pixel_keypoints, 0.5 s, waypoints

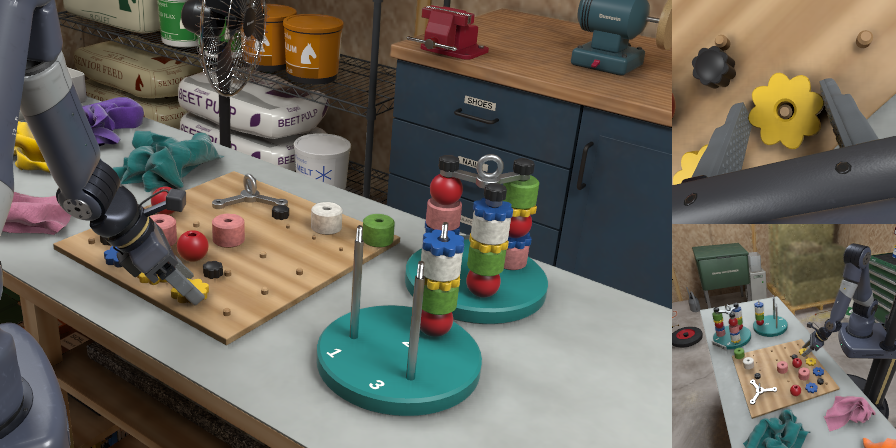R -224 93 1316, 53 63 57, 38 43 -82, 57. Base. Camera 719, 4 -89 -45

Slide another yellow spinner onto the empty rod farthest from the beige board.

R316429443363494446377523452 B500500500
